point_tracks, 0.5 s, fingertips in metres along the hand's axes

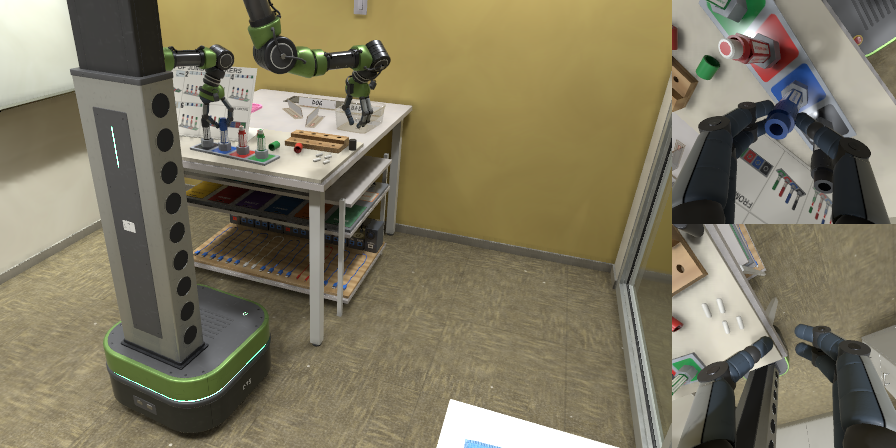R 69 -347 1804, -2 90 45, 75 31 -59, 24, tips 0 -21 145, 12 20 147, -12 20 147. L -423 -377 1973, 22 83 51, -92 35 -17, 22, tips 0 20 145, 12 -19 147, -12 -18 147. Base. Camera 1437, 2 -89 -45
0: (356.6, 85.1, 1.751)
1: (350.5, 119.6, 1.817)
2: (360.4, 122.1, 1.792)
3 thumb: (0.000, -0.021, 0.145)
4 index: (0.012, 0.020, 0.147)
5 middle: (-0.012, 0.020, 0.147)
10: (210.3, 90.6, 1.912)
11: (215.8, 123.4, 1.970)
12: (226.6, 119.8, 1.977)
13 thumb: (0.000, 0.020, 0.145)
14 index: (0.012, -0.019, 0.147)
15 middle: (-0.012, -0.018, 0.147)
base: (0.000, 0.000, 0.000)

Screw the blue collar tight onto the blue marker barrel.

0: (356.6, 85.1, 1.751)
1: (350.5, 119.6, 1.817)
2: (360.3, 122.0, 1.792)
4 index: (0.012, 0.020, 0.146)
10: (215.8, 88.6, 1.945)
11: (220.3, 121.6, 1.987)
12: (223.3, 121.5, 1.965)
13 thumb: (0.000, 0.010, 0.141)
14 index: (0.012, -0.011, 0.144)
15 middle: (-0.012, -0.009, 0.144)
